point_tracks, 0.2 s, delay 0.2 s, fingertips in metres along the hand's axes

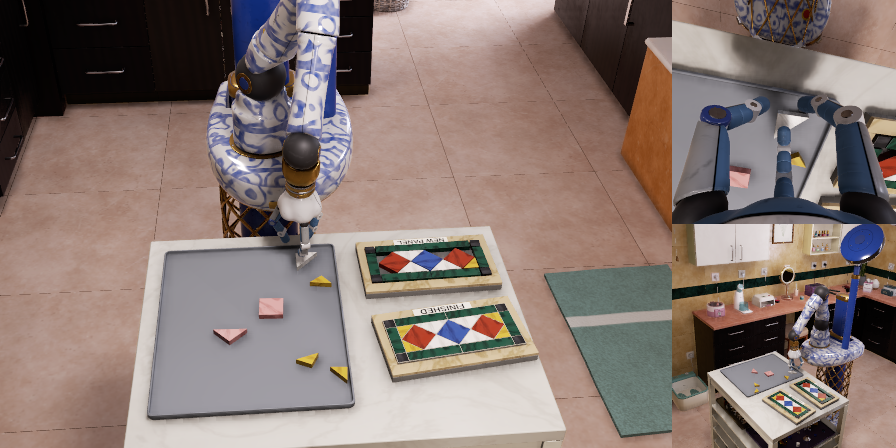R -80 34 1820, -6 70 71, 97 22 -14, 39, tips 0 -27 147, 23 13 147, -25 15 148. Base. Camera 2001, 1 -79 -61
0: (298.9, 198.5, 1.735)
1: (284.1, 236.0, 1.825)
2: (310.8, 242.1, 1.816)
3 thumb: (0.000, -0.027, 0.147)
4 index: (0.023, 0.013, 0.147)
5 middle: (-0.025, 0.015, 0.148)
base: (0.000, 0.000, 0.000)

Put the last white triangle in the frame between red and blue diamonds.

0: (299.3, 198.8, 1.731)
1: (289.8, 234.3, 1.828)
2: (307.9, 248.7, 1.798)
3 thumb: (0.000, -0.026, 0.147)
5 middle: (-0.023, 0.014, 0.147)
